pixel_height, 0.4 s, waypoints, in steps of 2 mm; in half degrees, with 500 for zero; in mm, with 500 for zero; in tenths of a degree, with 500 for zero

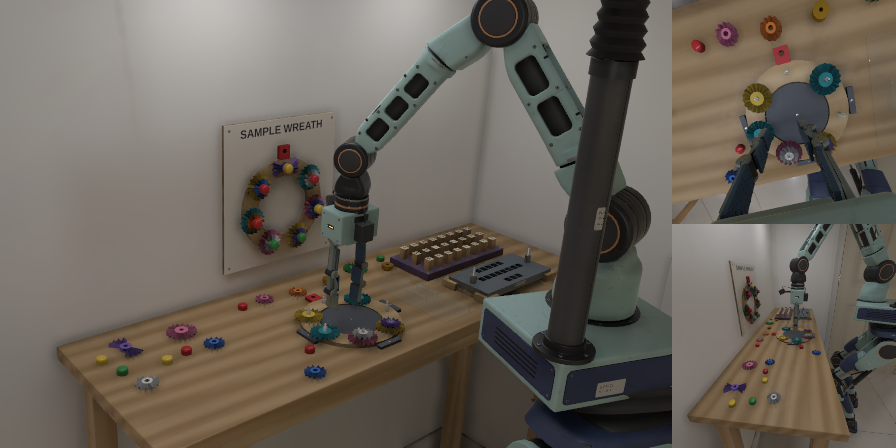R 47 635 1313, -2 100 2, 76 0 65, 48. Base. Camera 1490, 2 35 94, 100 -5 0

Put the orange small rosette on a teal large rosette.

R300270419506500505503
